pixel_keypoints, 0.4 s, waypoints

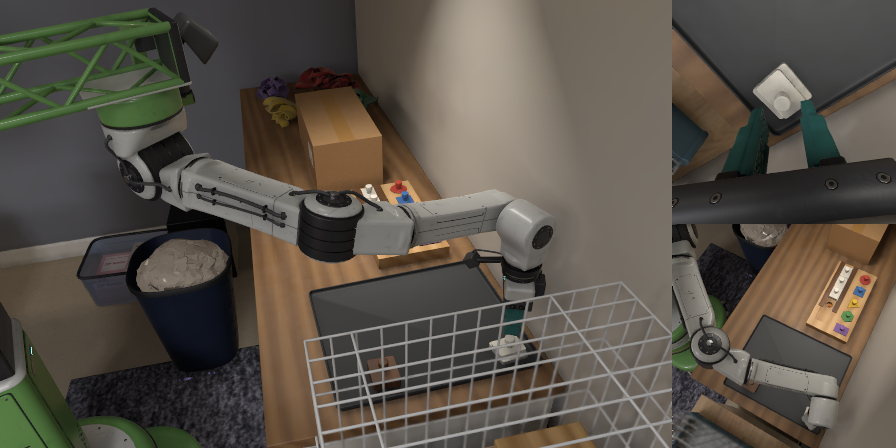R 344 189 1025, 7 82 57, 23 -57 79, 33. Base. Camera 852, -7 -82 -57

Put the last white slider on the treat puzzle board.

R679595518673678516672648516 B500500500
